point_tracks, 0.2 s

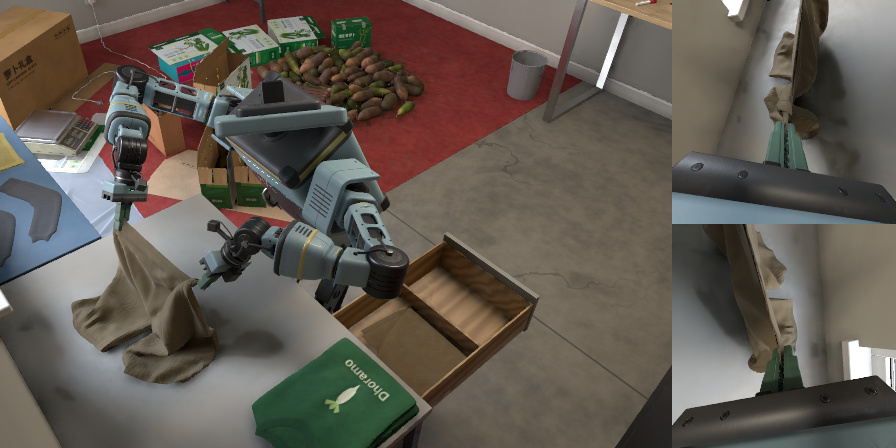R -583 6 1629, -20 97 17, -55 4 -84, 3. L -323 145 1476, -64 57 51, 59 -5 80, 3. Base. Camera 1558, 2 -74 -68
0: (125.8, 181.9, 1.609)
1: (123.3, 225.0, 1.639)
2: (116.0, 225.3, 1.620)
10: (230.6, 255.7, 1.414)
11: (207.0, 281.5, 1.485)
12: (199.9, 282.7, 1.467)
base: (0.000, 0.000, 0.000)

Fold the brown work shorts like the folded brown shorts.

0: (134.2, 185.9, 1.640)
1: (133.9, 227.7, 1.676)
2: (127.1, 228.5, 1.658)
10: (237.4, 258.0, 1.444)
11: (216.8, 283.8, 1.518)
12: (210.7, 285.4, 1.503)
